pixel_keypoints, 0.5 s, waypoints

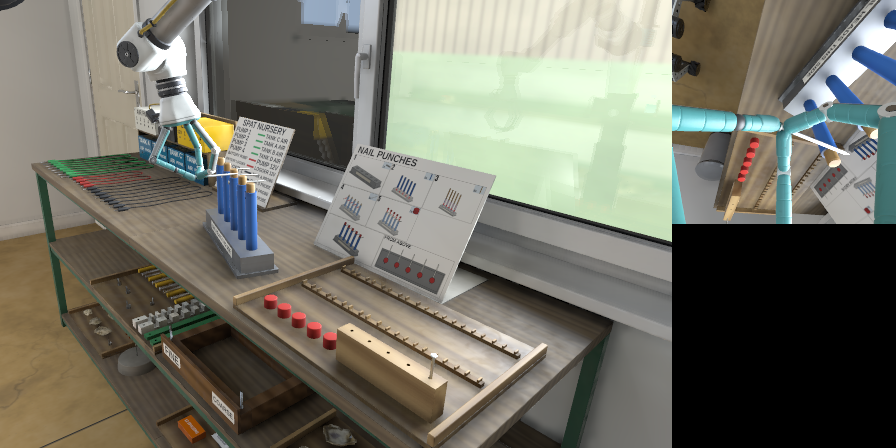R -300 -79 1078, 19 93 32, 82 -33 47, 3, tips 0 -11 167, 6 3 167, -6 3 167. Base. Camera 509, 4 -94 -34

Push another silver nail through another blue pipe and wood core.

R346392541357467553364465548t500501499i494499497m506499497 B500500500
